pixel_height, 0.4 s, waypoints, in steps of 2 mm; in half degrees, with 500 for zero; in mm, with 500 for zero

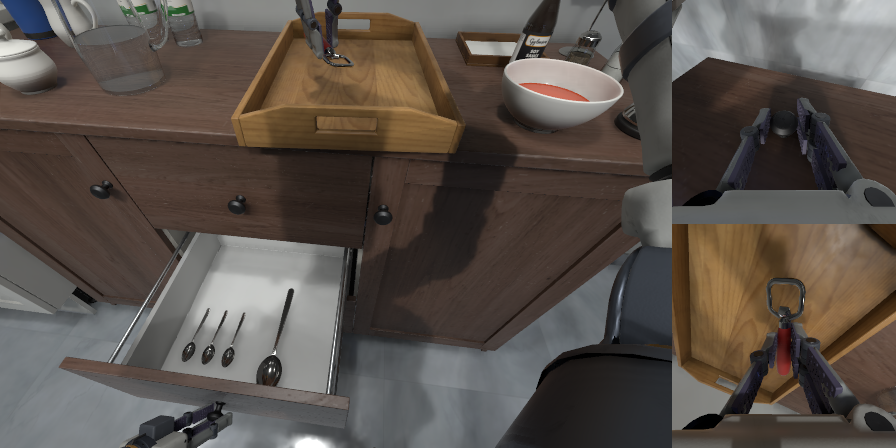R -19 138 494, 6 96 27, -89 17 -42, 17. L -228 643 71, 36 81 46, -93 34 12, 33. Camera 1098, 0 76 66, 100 0 0

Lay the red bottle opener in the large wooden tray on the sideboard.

R323070455500500500483 L213419227500499500490
